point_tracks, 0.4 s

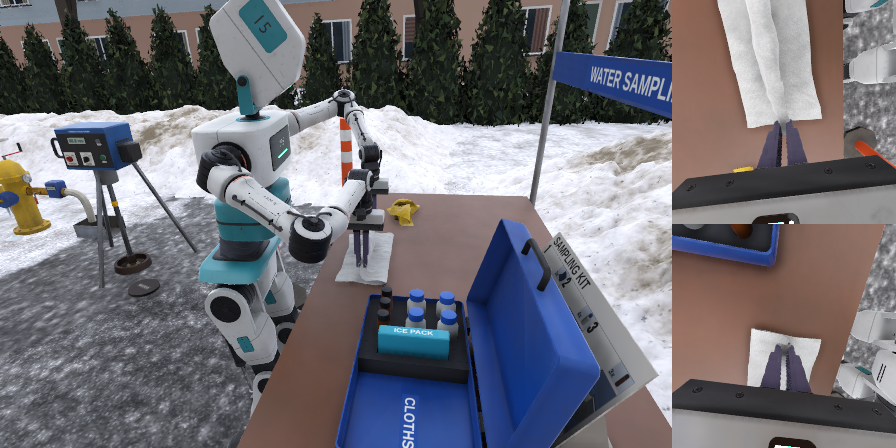R 78 115 1184, 5 91 42, -98 -4 20, 9. L 128 -6 1446, 5 91 42, -98 -3 20, 9. Base. Camera 667, -5 -91 -42
0: (360.2, 225.2, 1.133)
1: (365.9, 261.5, 1.181)
2: (356.4, 261.0, 1.187)
10: (369.4, 190.6, 1.396)
11: (366.1, 221.3, 1.449)
12: (373.8, 221.5, 1.443)
base: (0.000, 0.000, 0.000)

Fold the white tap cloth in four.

0: (352.0, 233.2, 1.149)
1: (357.3, 268.8, 1.197)
2: (348.8, 268.2, 1.202)
10: (362.4, 197.4, 1.413)
11: (359.6, 227.4, 1.466)
12: (366.5, 227.7, 1.461)
